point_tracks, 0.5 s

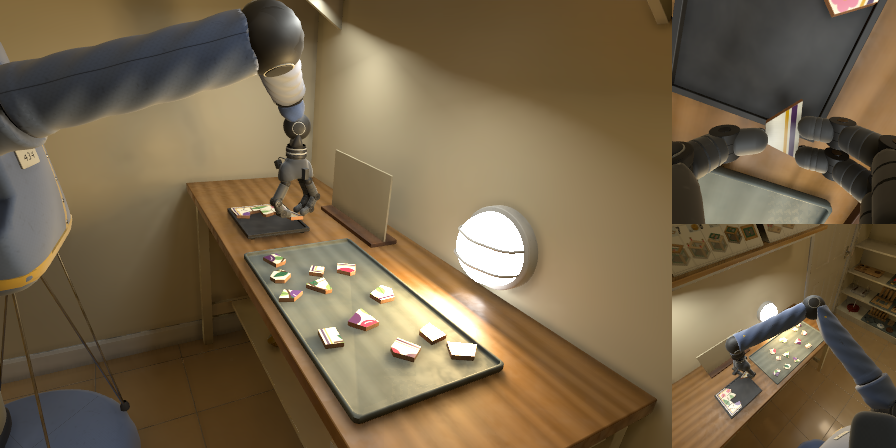R -125 -27 1281, -7 93 37, 70 -22 68, 25, tips 0 -26 159, 15 21 160, -15 22 160. Base. Camera 519, 7 -93 -37
0: (294.5, 175.3, 1.237)
1: (287.4, 215.6, 1.265)
2: (299.0, 212.5, 1.296)
3: (0.000, -0.026, 0.159)
4: (0.015, 0.021, 0.160)
5: (-0.015, 0.022, 0.160)
base: (0.000, 0.000, 0.000)

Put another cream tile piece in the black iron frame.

0: (287.2, 169.2, 1.335)
1: (281.8, 205.8, 1.372)
2: (290.6, 204.9, 1.386)
3: (0.000, -0.022, 0.156)
4: (0.015, 0.018, 0.158)
5: (-0.015, 0.017, 0.158)
base: (0.000, 0.000, -0.001)
